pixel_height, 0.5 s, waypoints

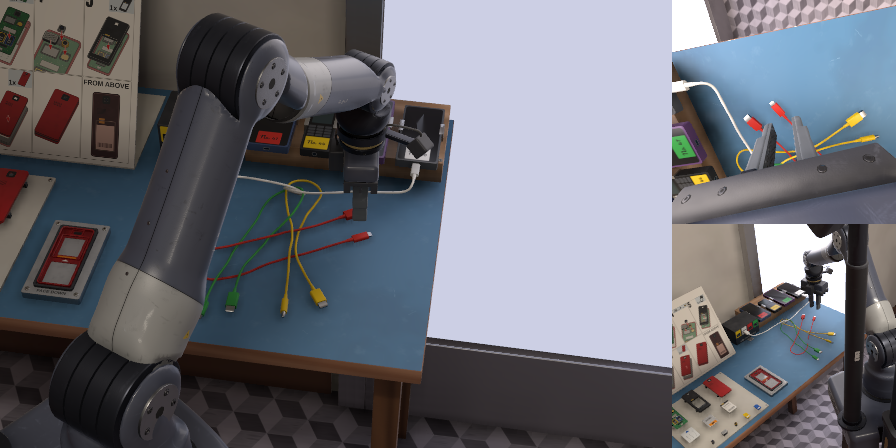R 46 1113 1183, 0 100 0, -4 0 -100, 23. Base. Camera 1193, 1 70 72, 100 -1 0

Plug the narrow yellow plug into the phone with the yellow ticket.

R318239076500618500500
